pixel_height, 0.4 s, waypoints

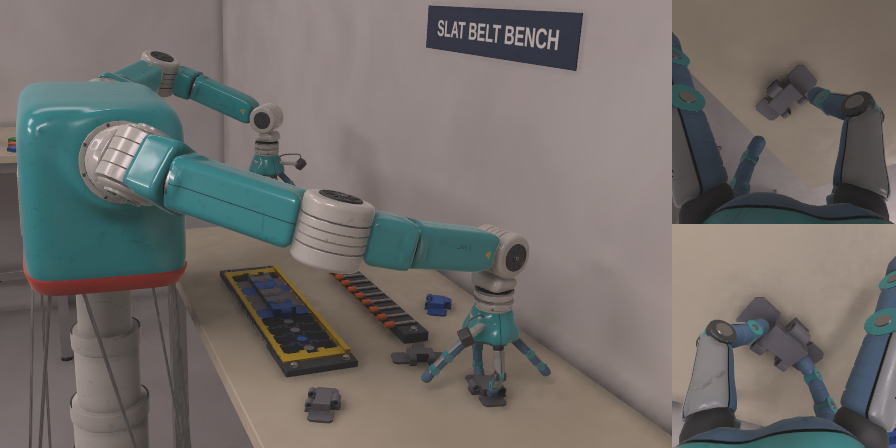R 250 568 1071, 0 100 0, -16 0 99, 42, tips 0 -28 123, 96 0 109, 0 28 123, -96 0 109. L -159 505 1859, 0 100 0, 55 0 -84, 62, tips 0 38 123, 96 0 108, 0 -37 123, -97 0 108. Base. Camera 586, 1 29 96, 100 -3 0

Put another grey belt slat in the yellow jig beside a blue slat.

R485380017500500500481t500528485i495500504m500461476r505500504 L266202080500500500501t500499500i500500500m500499500r500500500
